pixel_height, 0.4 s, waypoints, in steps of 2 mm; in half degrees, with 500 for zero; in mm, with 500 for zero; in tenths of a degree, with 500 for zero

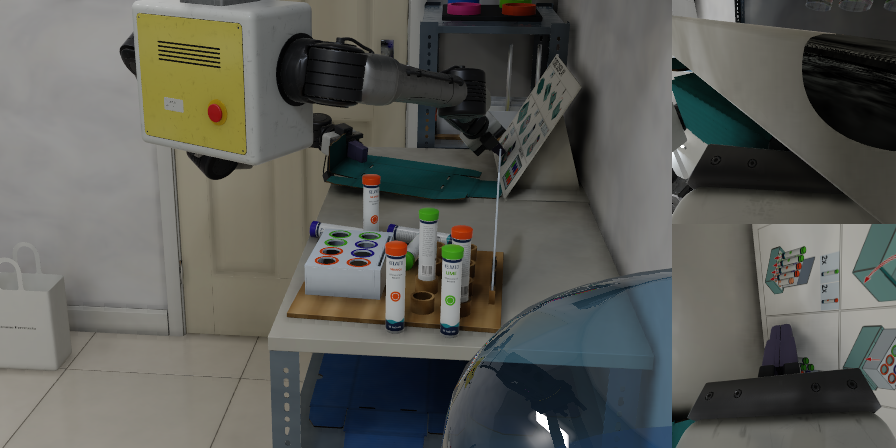R 407 619 2294, 61 64 47, 72 -69 2, 0. L 62 619 2245, 64 16 -75, 76 -2 65, 0. Base. Camera 1528, 0 34 94, 100 0 0

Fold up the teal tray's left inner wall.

R500149452500500501505 L361154454499499500500 B500500500
